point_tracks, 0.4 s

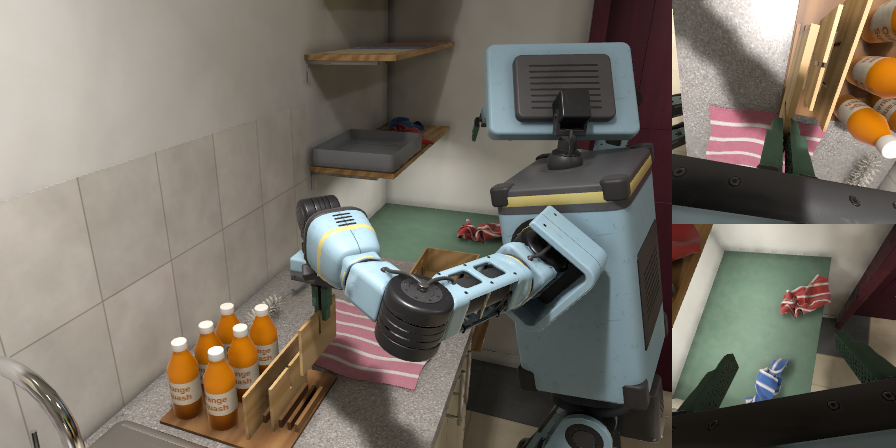R 522 -291 1760, 3 52 86, 100 -2 -2, 110. L -27 177 1055, 2 93 37, -91 -14 40, 5. Base. Camera 1659, -2 -93 -36
0: (500.0, 110.5, 1.657)
1: (471.8, 136.1, 1.761)
2: (511.1, 135.3, 1.758)
10: (319.5, 257.2, 1.011)
11: (316.0, 310.3, 1.060)
12: (327.1, 312.8, 1.050)
base: (0.000, 0.000, 0.000)

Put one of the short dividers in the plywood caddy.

0: (500.2, 110.5, 1.657)
1: (471.9, 136.0, 1.761)
2: (511.2, 135.3, 1.758)
10: (348.0, 236.6, 1.069)
11: (344.8, 287.7, 1.118)
12: (352.6, 290.3, 1.107)
